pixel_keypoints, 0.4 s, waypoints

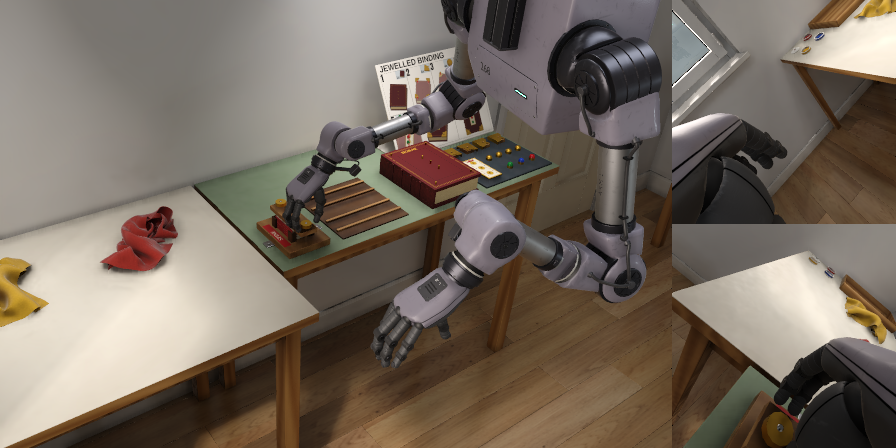R -74 -4 1744, -4 83 55, -78 32 -54, 45, tips 15 16 124, 23 77 125, 5 76 125, -11 40 66, -27 38 59. L 122 185 1120, -4 83 55, 94 -16 30, 96, tips 15 12 123, 26 -105 124, 5 -106 125, -16 -106 122, -40 -102 103. Base. Camera 1039, 4 -83 -55

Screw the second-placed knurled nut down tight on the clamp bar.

R469432498475487501463503497t500501500i500500500m500500500r500500500l500500500 L583583500t500500500 B500500500
